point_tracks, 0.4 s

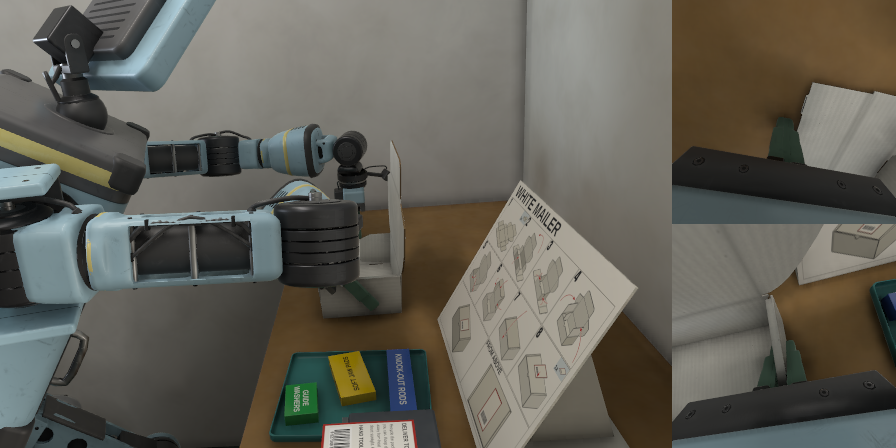R 61 134 1012, 68 69 25, -1 35 -94, 8. L 50 24 1374, 9 94 34, -1 34 -94, 0. Base. Camera 497, -9 -94 -33
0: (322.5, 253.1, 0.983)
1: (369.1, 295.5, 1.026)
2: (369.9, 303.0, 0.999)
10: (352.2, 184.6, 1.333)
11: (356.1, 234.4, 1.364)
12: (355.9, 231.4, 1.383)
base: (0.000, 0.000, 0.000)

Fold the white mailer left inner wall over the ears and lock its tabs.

0: (322.3, 262.2, 0.986)
1: (369.9, 304.5, 1.024)
2: (370.5, 309.9, 1.005)
10: (352.9, 185.7, 1.328)
11: (356.7, 235.7, 1.359)
12: (356.5, 232.7, 1.377)
